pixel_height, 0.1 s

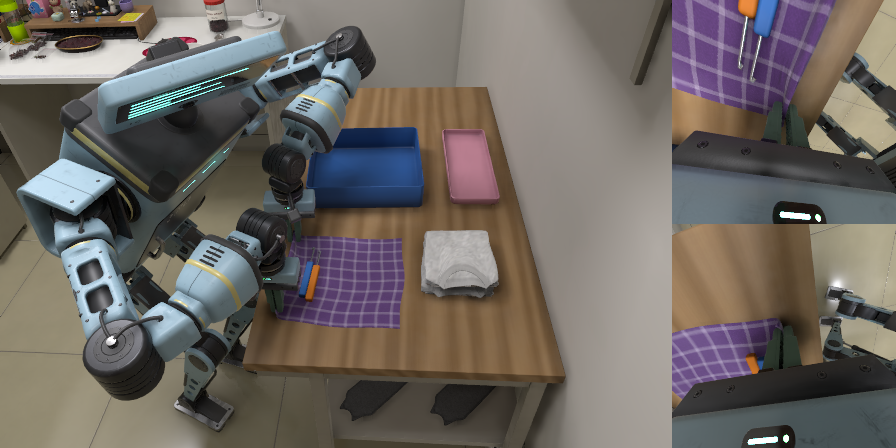R -165 853 707, 1 100 0, -100 1 10, 2. L -141 853 914, 0 100 0, -100 0 1, 8. Base. Camera 874, -3 67 74, 100 5 0

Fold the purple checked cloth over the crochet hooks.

R276304022500500500500 L293234022500500500501 B500500500
